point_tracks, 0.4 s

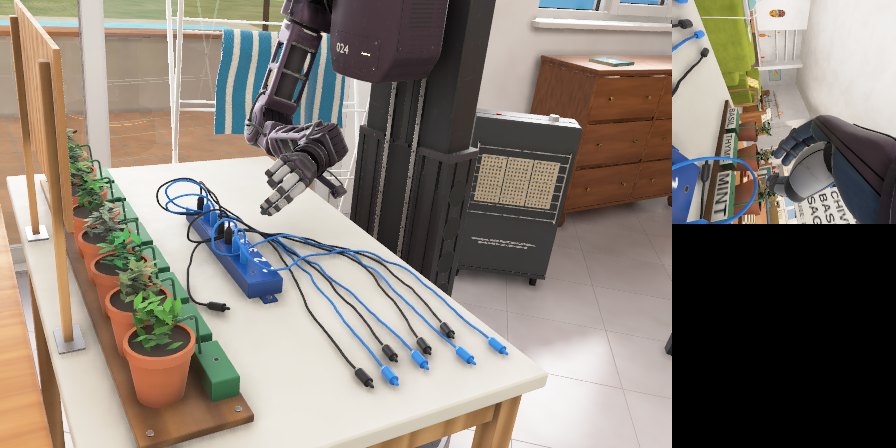R -107 -26 1021, -70 67 -25, 25 -10 -96, 19, tips 13 24 104, 20 55 105, 5 55 105, -8 34 55, -18 33 50. Base. Camera 536, 9 -91 -40
0: (321.2, 157.9, 1.051)
1: (265.8, 208.2, 1.040)
2: (269.4, 205.3, 1.003)
3: (0.013, 0.024, 0.104)
4: (0.020, 0.055, 0.105)
5: (0.005, 0.055, 0.105)
6: (-0.008, 0.034, 0.055)
7: (-0.018, 0.033, 0.050)
base: (0.000, 0.000, 0.000)

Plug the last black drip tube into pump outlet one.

0: (290.2, 141.3, 1.032)
1: (250.2, 206.3, 1.026)
2: (250.0, 201.2, 0.987)
7: (-0.018, 0.033, 0.049)
